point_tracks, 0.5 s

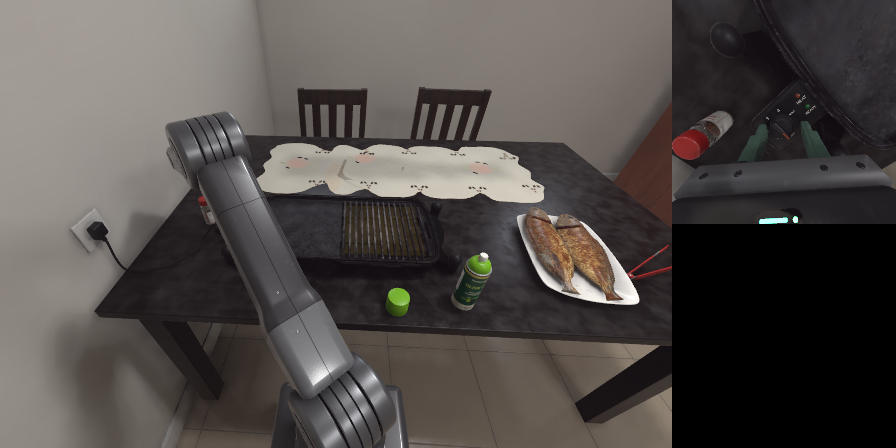R -342 -29 921, 0 76 65, 75 43 -51, 48. Base. Head 2 40. Camera 671, 0 -76 -65
0: (217.9, 181.8, 0.844)
1: (222.0, 209.7, 0.939)
2: (233.9, 218.4, 0.904)
base: (0.000, 0.000, 0.000)
head: (0.032, 0.702)

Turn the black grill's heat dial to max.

0: (218.6, 185.2, 0.851)
1: (226.8, 215.5, 0.934)
2: (230.4, 218.1, 0.924)
head: (0.029, 0.701)
